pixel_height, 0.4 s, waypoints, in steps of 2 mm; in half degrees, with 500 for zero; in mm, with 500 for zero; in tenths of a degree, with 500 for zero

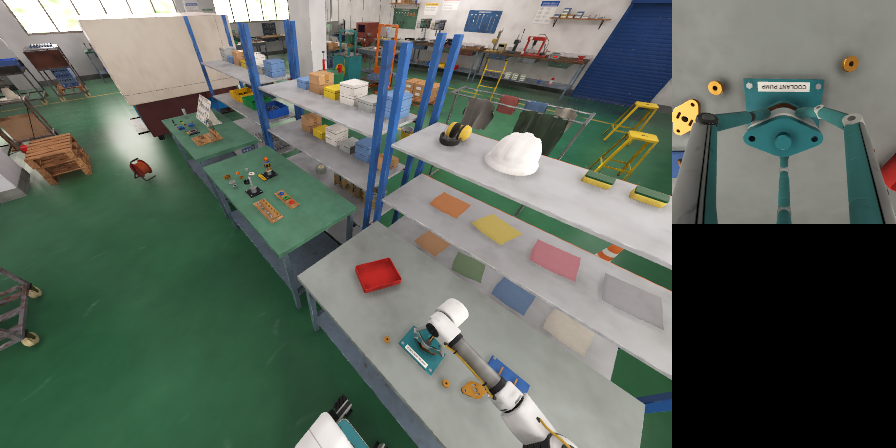R 386 1040 319, 0 100 0, -21 0 98, 54, tips 0 -30 197, 24 12 198, -37 22 200. Base. Camera 1986, 0 71 71, 100 0 0

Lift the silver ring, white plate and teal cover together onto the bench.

R430336501500500500485t500521494i468498490m540473487 B500500500
